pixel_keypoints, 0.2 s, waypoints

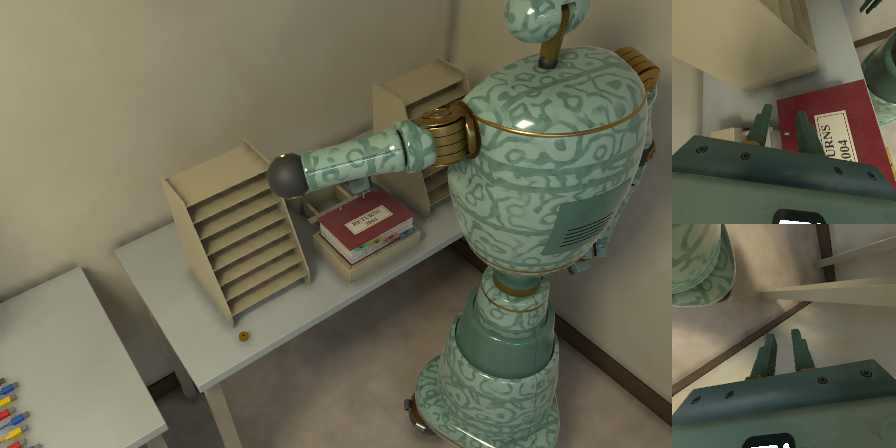R 692 120 1925, -17 30 94, -39 -89 22, 22. L 101 -120 1685, 47 17 87, 26 91 -32, 33. Base. Camera 2041, -6 -73 -69

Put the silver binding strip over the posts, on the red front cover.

R737540500720564500714546500 L509398513526441509520419514 B500500500
